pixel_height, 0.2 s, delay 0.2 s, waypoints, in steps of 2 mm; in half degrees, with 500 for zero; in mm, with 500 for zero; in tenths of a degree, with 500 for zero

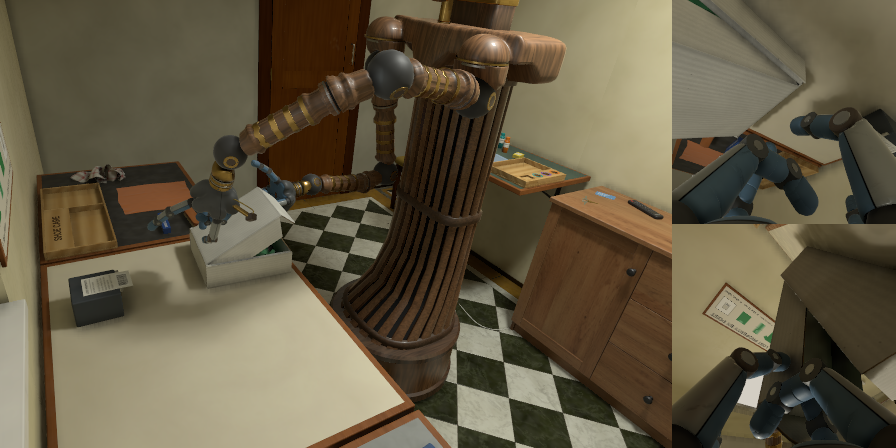R -224 668 1363, -68 0 -73, 73 0 -68, 0, tips 0 -3 175, -26 0 114, 1 13 181, -140 0 161. L -307 633 1091, -31 92 22, 35 33 -88, 31, tips 0 24 176, -26 0 113, 0 -27 179, -139 0 161. Base. Camera 1568, 4 47 88, 100 -9 0

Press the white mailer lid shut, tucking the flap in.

R250203450500500500501t500508496i501500500m501485492r500500500 L196238448505497486501t500500500i500500500m500500500r499500499 B500499500
